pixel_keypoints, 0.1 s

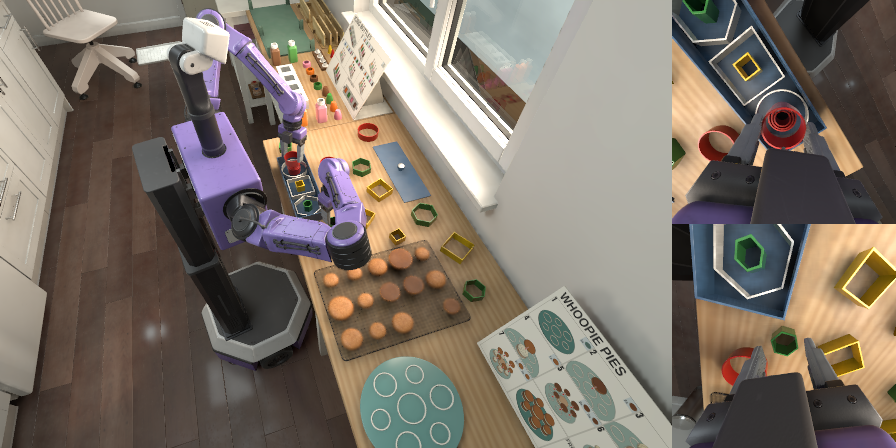R -8 -31 1293, 0 60 80, 73 -55 41, 56. L -166 -260 1437, -8 72 69, -89 -36 27, 59. Base. Camera 1928, 0 -60 -80

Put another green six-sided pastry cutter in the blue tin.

R497455508490498508506480507 L456355500448393499464401501 B500500500
